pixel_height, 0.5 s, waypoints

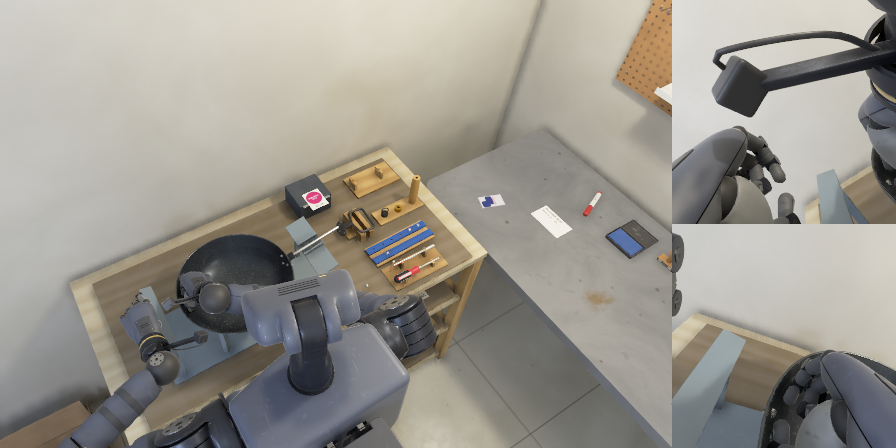R -378 1302 765, -33 94 1, -37 -13 92, 8, tips 18 31 106, 18 64 107, 7 44 74, -10 40 65, -21 39 60. L -447 1224 684, -34 77 54, 40 64 -65, 4, tips 18 -33 106, 18 -61 107, 7 -43 74, -10 -40 66, -21 -39 60. Base. Camera 1478, 1 78 62, 100 -2 0

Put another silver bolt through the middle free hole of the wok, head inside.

R230272243500505496501t500499500i500501500m500500500r500500500l500500500 L145311254500500500501t500500500i500500500m500500499r500500499l500500500
